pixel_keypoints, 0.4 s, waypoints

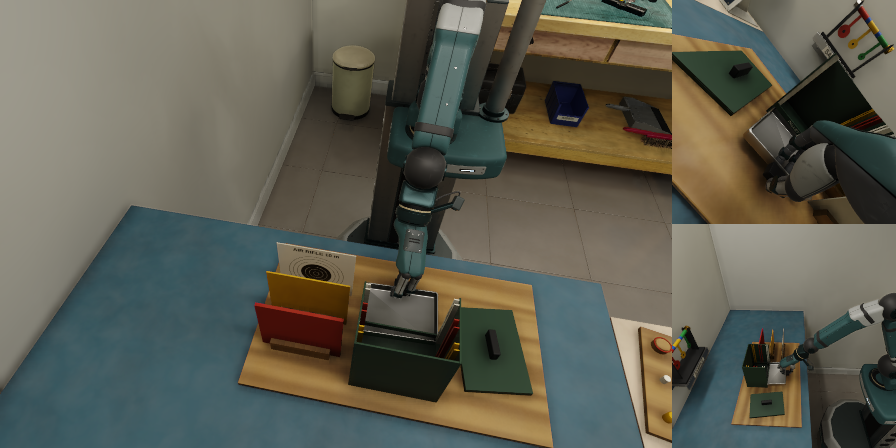R 130 117 846, -15 62 77, -12 76 -64, 16, tips 16 32 126, 23 64 125, 2 63 124. Base. Camera 757, 3 -65 -76

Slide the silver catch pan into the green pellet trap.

R582534501565580494564594505t500526491i499487496m501488494 B500500500
